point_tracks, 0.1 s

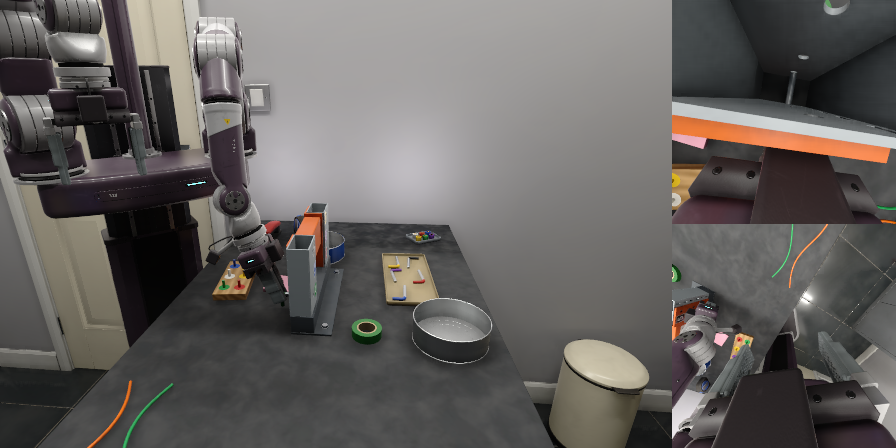R -363 -83 613, 1 94 35, -83 21 -53, 94. L -120 150 825, 38 88 28, -10 34 -93, 7. Base. Camera 501, -1 -94 -35
0: (86.0, 89.4, 0.571)
1: (143.2, 165.5, 0.643)
2: (60.5, 175.2, 0.583)
10: (253.6, 244.7, 0.792)
11: (276.8, 297.2, 0.813)
12: (279.9, 290.6, 0.838)
base: (0.000, 0.000, 0.000)

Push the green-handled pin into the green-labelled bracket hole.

0: (86.0, 89.4, 0.571)
1: (143.1, 165.5, 0.643)
2: (60.4, 175.2, 0.583)
10: (256.9, 244.7, 0.791)
11: (280.4, 296.4, 0.815)
12: (282.6, 291.4, 0.834)
